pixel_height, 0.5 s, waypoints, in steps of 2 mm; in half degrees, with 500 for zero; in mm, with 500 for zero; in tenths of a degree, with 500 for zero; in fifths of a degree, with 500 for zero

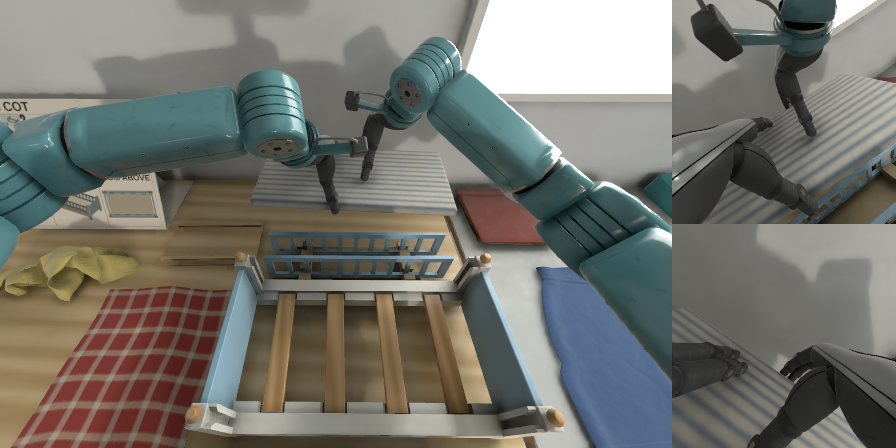R 65 323 472, -21 98 -2, 5 3 100, 96, tips 24 -30 115, 22 88 126, 5 88 126. L -7 324 371, 21 98 -1, -4 0 -100, 96, tips 21 -2 126, 26 -140 101, 4 -153 102. Base. Head 0 49. Camera 1299, 0 75 66, 100 0 0

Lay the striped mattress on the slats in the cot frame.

R372175489499499500490t500499499i497494500m499491498 L335211490500500500500t500492501i500500500m500500500 B500500500
